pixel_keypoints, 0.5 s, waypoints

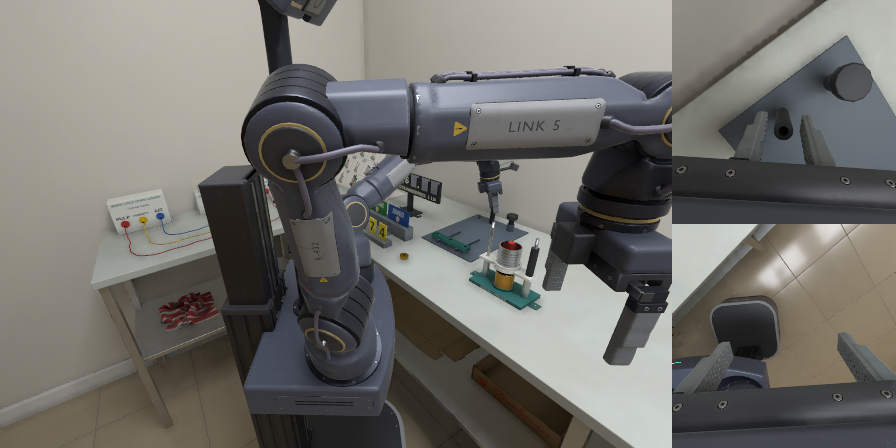R 290 105 373, 6 90 43, -6 44 -90, 110. L 618 -64 1230, 30 88 38, -16 44 -88, 34. Base. Camera 588, -6 -90 -43

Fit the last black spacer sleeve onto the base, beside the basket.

R775494500712581500784697500 L652434502657479510655474494 B500500500
